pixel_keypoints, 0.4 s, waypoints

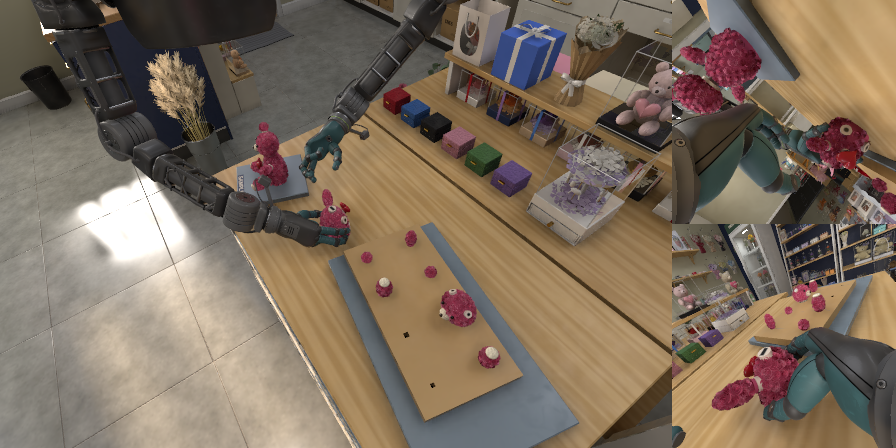R -11 -1 894, 67 -9 74, 65 54 -53, 75, tips 17 5 125, 25 95 125, 7 97 125, -10 43 55. L -31 -131 891, 6 76 -65, 89 -33 -31, 50, tips 15 -14 124, 24 -79 125, 6 -79 125, -10 -40 66. Base. Camera 729, -9 -62 -78

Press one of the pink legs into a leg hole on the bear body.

R459506503485486499505512507t503554485i497470499m499470496r500499501 L482375460507415472475428449t500500500i500501500m500500500r500500500 B499500500
